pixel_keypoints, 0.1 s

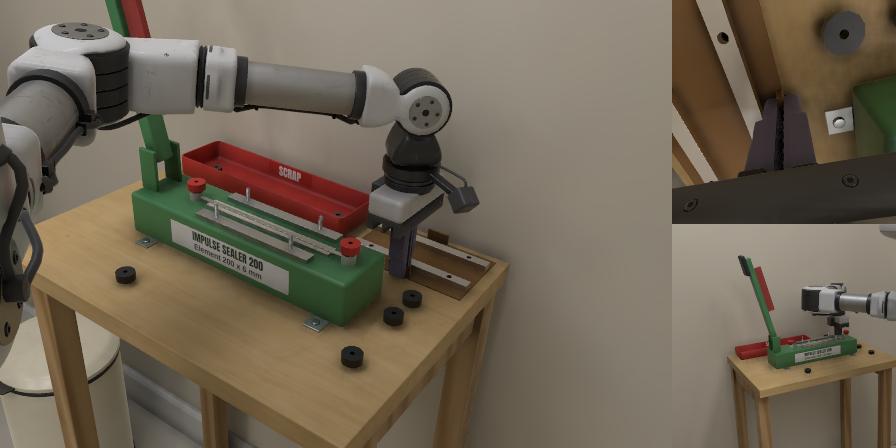R 84 54 870, -5 87 49, -58 38 -72, 3. Base. Camera 487, 5 -87 -49

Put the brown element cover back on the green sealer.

R573421491567542490560550493 B500500500
